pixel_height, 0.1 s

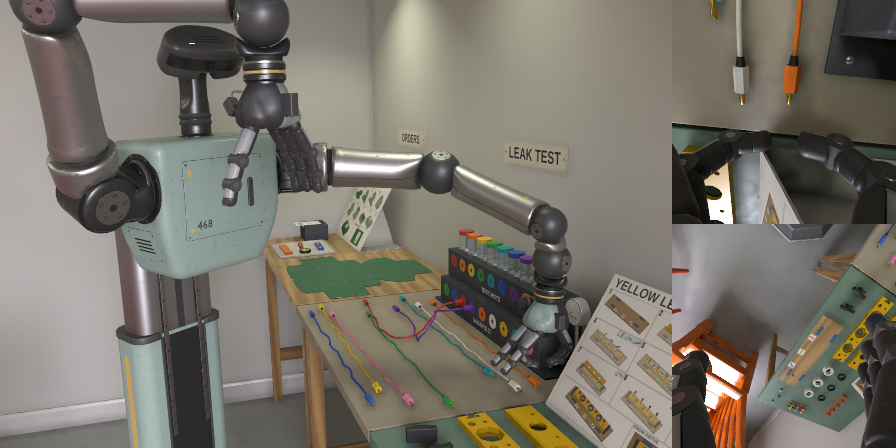R -98 118 875, 0 100 0, 67 0 75, 126, tips 0 -75 145, 23 74 147, 0 74 147, -23 74 147. L 419 571 1222, -6 100 -2, 97 6 24, 18, tips 0 19 129, 23 -101 131, 0 -17 130, -23 -103 129. Base. Camera 628, -1 20 98, 100 4 0

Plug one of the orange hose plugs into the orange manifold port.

R270186510500500500500 L538368045503500503496t500499500i500498498m500501501r500500499 B500500500
